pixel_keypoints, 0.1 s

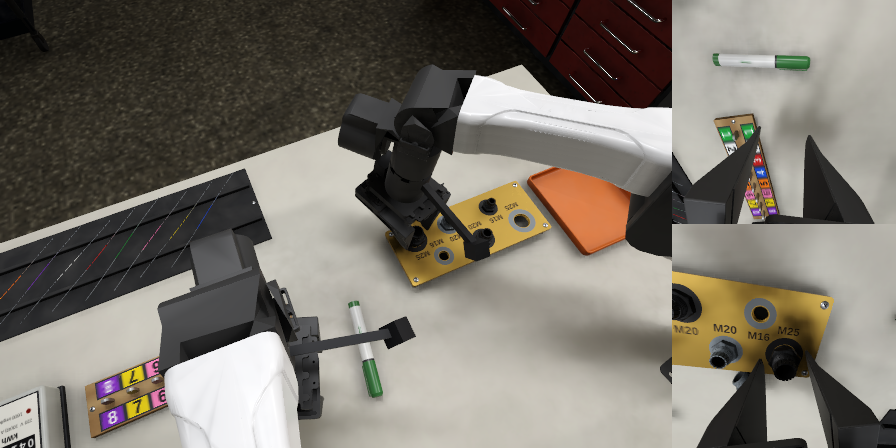R 125 16 638, -2 45 89, -73 61 -33, 47. L -22 177 486, 3 46 89, 5 88 -46, 51. Camera 612, -3 -47 -88

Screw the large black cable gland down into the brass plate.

R598454501584487507571540497 L472694500
